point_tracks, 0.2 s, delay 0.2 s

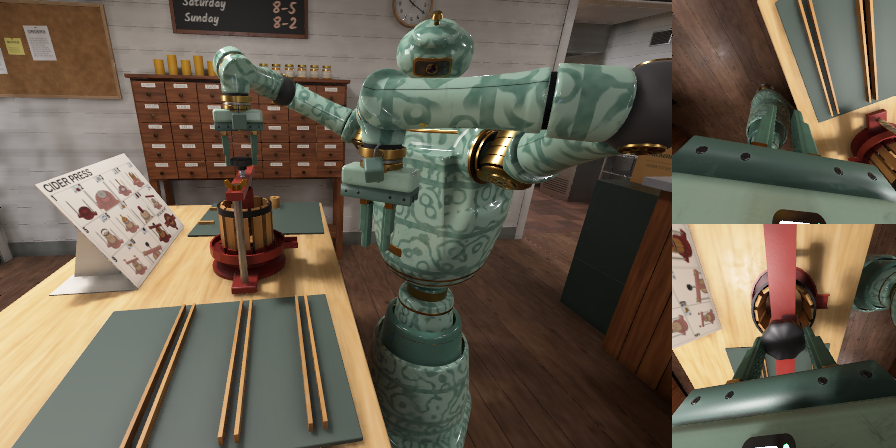R -238 -160 823, -2 93 36, 94 -10 33, 53. L 65 27 534, -2 93 36, -89 -18 42, 22. Base. Camera 442, 2 -93 -36
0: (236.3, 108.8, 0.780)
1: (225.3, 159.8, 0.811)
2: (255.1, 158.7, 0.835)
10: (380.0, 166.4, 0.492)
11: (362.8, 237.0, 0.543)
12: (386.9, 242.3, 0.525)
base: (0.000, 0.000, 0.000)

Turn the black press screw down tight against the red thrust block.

0: (236.6, 109.2, 0.781)
1: (232.3, 158.2, 0.840)
2: (249.7, 161.0, 0.808)
10: (380.3, 166.2, 0.492)
11: (363.1, 236.8, 0.543)
12: (387.2, 242.0, 0.526)
base: (0.000, 0.000, -0.001)
